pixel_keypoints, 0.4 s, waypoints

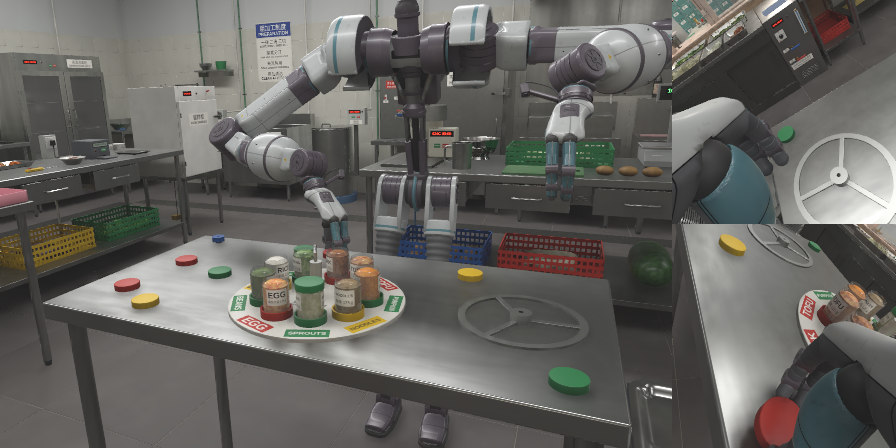R -5 70 1408, 3 97 25, 39 22 -89, 50, tips 21 19 153, 30 90 155, 6 90 154. L 435 -75 1015, 2 97 25, 37 -24 90, 75, tips 21 -10 153, 30 -106 155, 6 -106 155. Base. Camera 445, -3 -97 -25

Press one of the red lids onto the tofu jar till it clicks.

R496473500493532495501540505t503538491i499477494m500487497 L723350500718436502718449497t499500500i500499500m500500500 B500500500
